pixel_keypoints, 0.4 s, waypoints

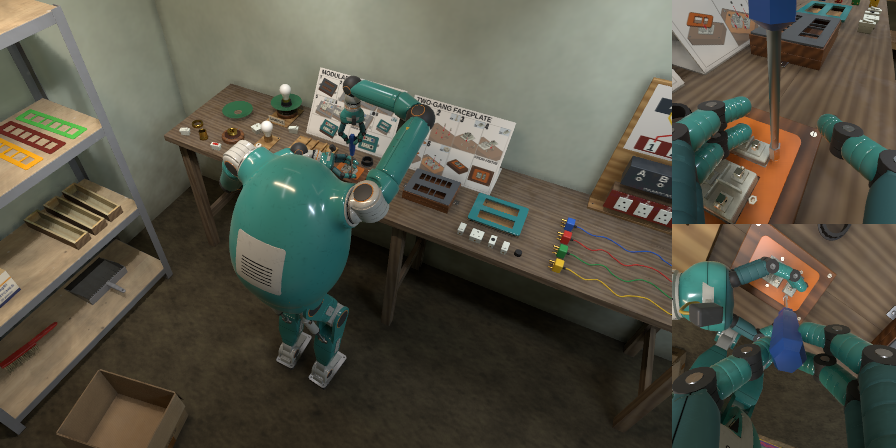R 61 -325 1841, 1 67 74, 99 -10 8, 12, tips 0 -14 146, 12 18 146, -12 12 146. L 72 -221 1950, 94 30 18, -11 74 -67, 50, tips 0 35 145, 12 -33 147, -12 -33 146. Base. Camera 2171, 0 -68 -73

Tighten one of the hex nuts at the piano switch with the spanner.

R516335499514376497517371502t500512495i500488496m500495498 L489404500516429498517409502t500500500i500500500m500499501
